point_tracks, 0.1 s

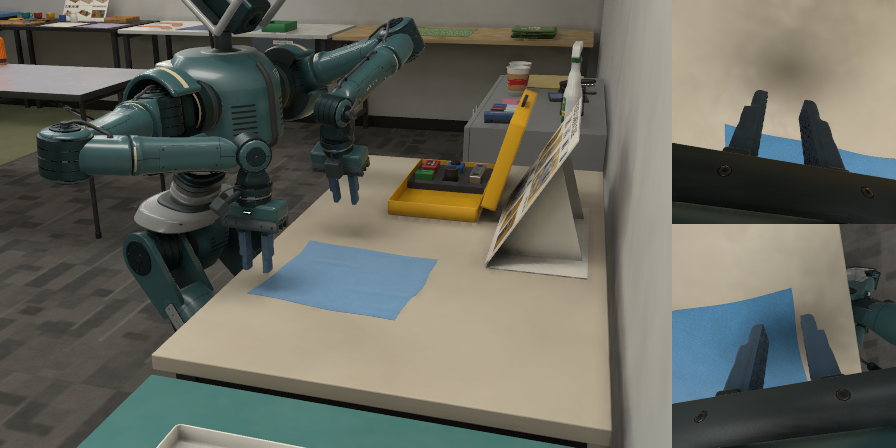R -143 72 1389, 2 94 34, -92 -12 38, 30. L 21 -58 1625, 13 79 60, 92 13 -37, 30. Base. Camera 598, -1 -94 -35
0: (252.9, 200.1, 1.348)
1: (268.8, 264.7, 1.380)
2: (244.5, 260.8, 1.399)
10: (337.5, 148.0, 1.553)
11: (355.8, 197.1, 1.616)
12: (334.0, 194.4, 1.634)
base: (0.000, 0.000, 0.000)

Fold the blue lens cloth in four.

0: (253.0, 200.9, 1.349)
1: (269.0, 265.5, 1.381)
2: (244.7, 261.6, 1.400)
10: (323.3, 153.3, 1.553)
11: (338.7, 206.8, 1.602)
12: (317.1, 203.9, 1.621)
